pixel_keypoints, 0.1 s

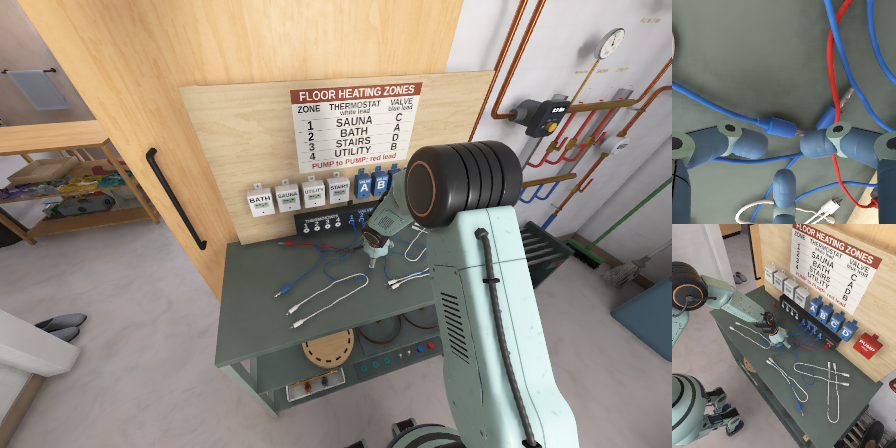R 147 110 853, 11 40 91, 25 -90 36, 28, tips 0 -22 132, 19 11 133, -19 11 132. Base. Camera 685, 0 -75 -66

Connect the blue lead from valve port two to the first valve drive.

R539526501536548503538535498t500500500i500500500m499500500 B500500500
